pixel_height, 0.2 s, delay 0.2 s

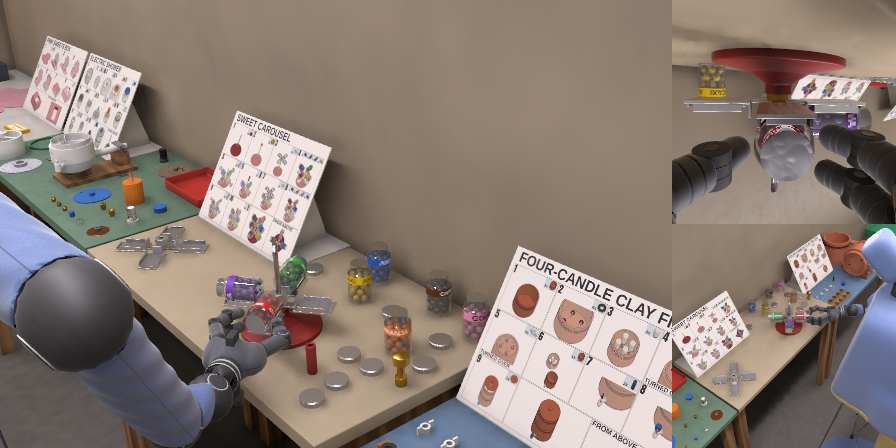R -188 814 1366, 20 8 98, -98 -1 20, 51, tips 0 -38 176, 15 36 178, -15 36 178. Base. Camera 899, -2 41 91, 100 5 0

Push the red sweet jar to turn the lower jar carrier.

R251323084500503499501t500500501i500501500m500501500 B500500500
